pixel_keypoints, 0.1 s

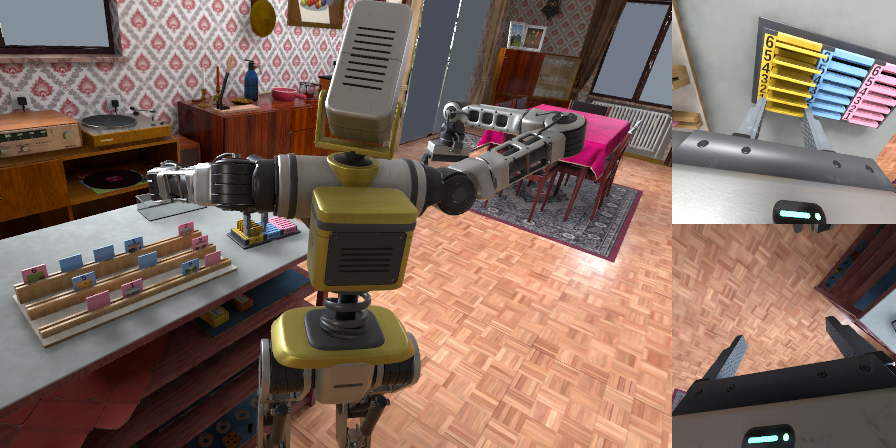R 307 -119 1241, -10 89 44, -98 -1 -21, 110. L -253 18 1332, -11 89 44, 74 -23 63, 47. Base. Camera 684, 10 -89 -44

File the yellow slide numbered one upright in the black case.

R612379501 L420455500430503503408512496 B500500500
